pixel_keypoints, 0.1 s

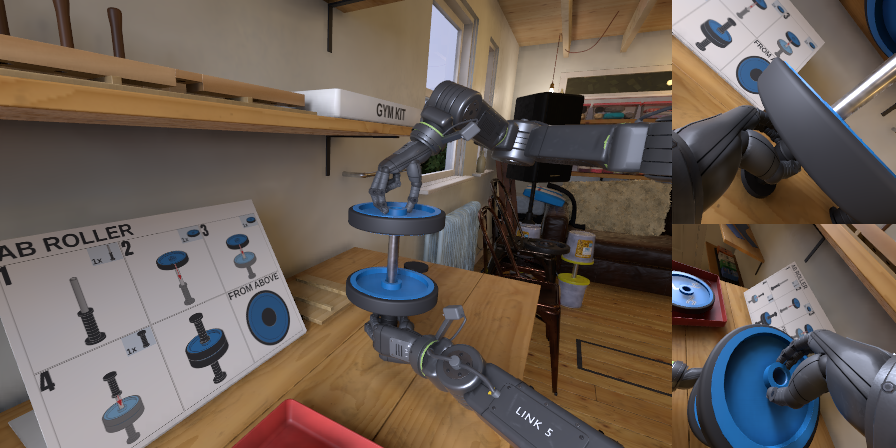R 107 -31 613, -2 97 23, -99 1 -14, 31, tips 12 17 104, 20 61 105, 6 61 106, -9 35 47, -18 35 43. L 101 180 662, 8 -14 99, 100 -3 -9, 25, tips 13 -20 104, 21 -56 105, 5 -58 105, -9 -36 47, -18 -35 43. Base. Camera 1208, 2 -97 -23

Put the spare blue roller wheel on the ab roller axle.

R563376502569480501549479504t502521495i499491498m500489497r500500500l500500500 L557686500559640501544641499t502468487i497518493m500515494r500500500l500500500 B500500500
